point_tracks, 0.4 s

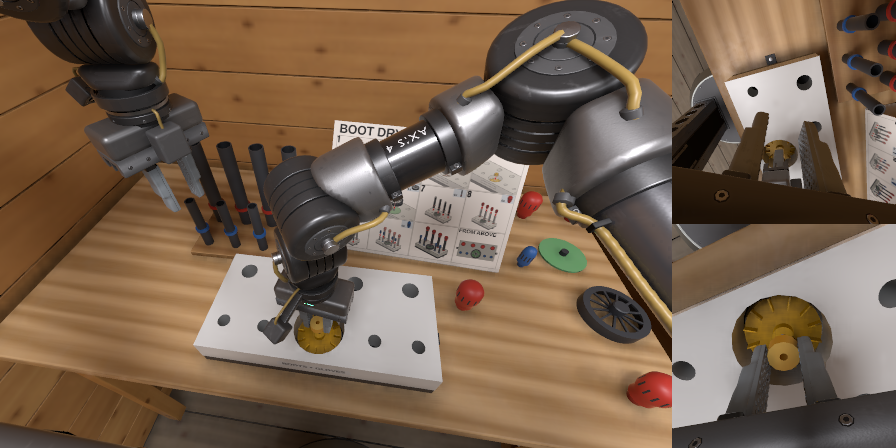R -32 171 509, 0 69 72, -96 -21 20, 25. L -216 -42 414, 0 68 73, 59 -59 55, 28. Base. Camera 579, 0 -69 -73
0: (313.1, 284.0, 0.423)
1: (329.3, 324.7, 0.505)
2: (304.8, 317.6, 0.514)
10: (141.9, 112.2, 0.326)
11: (197.2, 184.7, 0.427)
12: (167.1, 202.9, 0.400)
base: (0.000, 0.000, 0.000)

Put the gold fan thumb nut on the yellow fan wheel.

0: (314.2, 290.3, 0.433)
1: (323.1, 326.6, 0.518)
2: (312.5, 323.6, 0.522)
10: (142.2, 112.2, 0.326)
11: (197.5, 184.7, 0.427)
12: (167.3, 202.9, 0.401)
